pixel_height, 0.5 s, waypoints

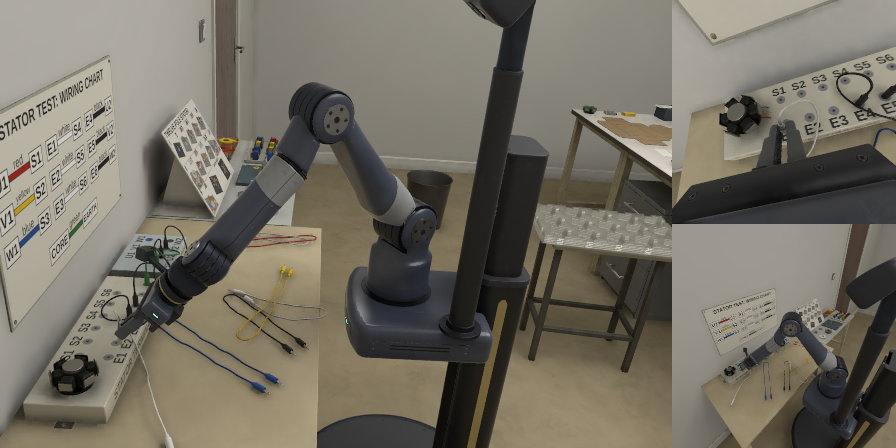R -349 688 952, -71 71 0, -1 -1 100, 10. Base. Camera 794, 3 42 91, 100 -7 0

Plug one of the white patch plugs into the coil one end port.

R111337086500500500490 B500500500
